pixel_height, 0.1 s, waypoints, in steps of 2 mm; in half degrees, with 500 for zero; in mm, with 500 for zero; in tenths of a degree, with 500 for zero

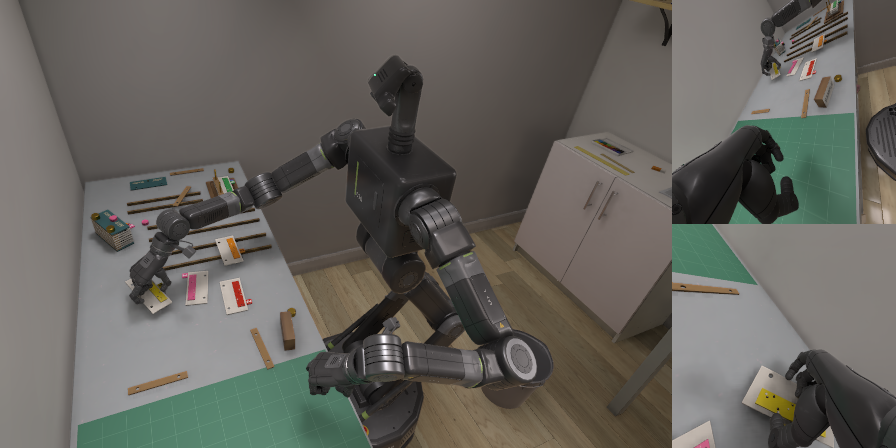R -468 955 869, -2 100 -2, -66 -3 -75, 34, tips 15 14 113, 16 80 115, 6 45 65, -10 41 58, -22 41 53. L 40 846 531, 1 100 0, 89 -1 -45, 13, tips 17 -27 106, 17 -67 108, 6 -43 74, -10 -40 66, -21 -39 60. Base. Camera 1811, 4 61 80, 100 -6 0

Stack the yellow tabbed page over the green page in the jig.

R152295429499500500496t500503499i500498499m500500500r500502499l500500501 L329387483500500500501t500501501i500500501m500500500r500499499l500500499 B500500500
